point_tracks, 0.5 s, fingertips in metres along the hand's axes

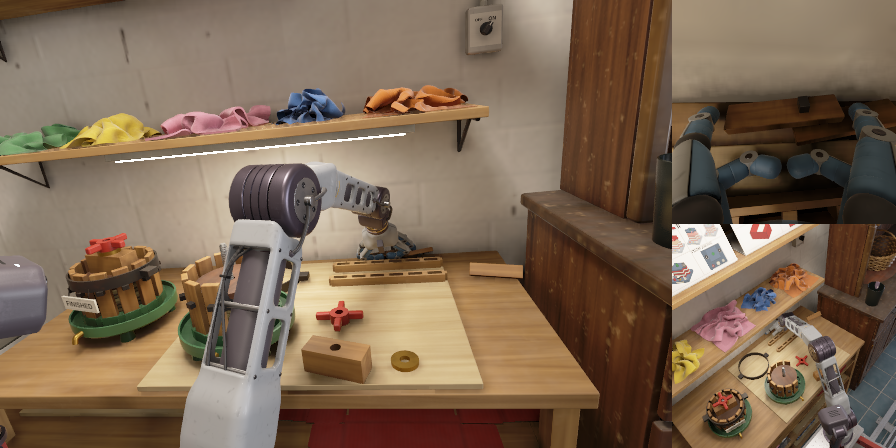R 143 93 1113, 25 58 77, 97 -17 -19, 126, tips 19 -76 146, 18 77 146, -18 11 108, -18 -11 108. Base. Camera 458, -11 -95 -31
0: (378.3, 231.7, 1.021)
1: (360.2, 259.5, 1.127)
2: (411.3, 251.6, 1.100)
3 thumb: (0.019, -0.076, 0.146)
4 index: (0.018, 0.077, 0.146)
5 middle: (-0.018, 0.011, 0.108)
6 ring: (-0.018, -0.011, 0.108)
base: (0.000, 0.000, 0.000)

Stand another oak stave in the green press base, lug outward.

0: (378.2, 231.7, 1.021)
1: (364.2, 258.9, 1.125)
2: (406.9, 252.3, 1.102)
3 thumb: (0.019, -0.058, 0.150)
4 index: (0.018, 0.059, 0.150)
6 ring: (-0.018, -0.012, 0.108)
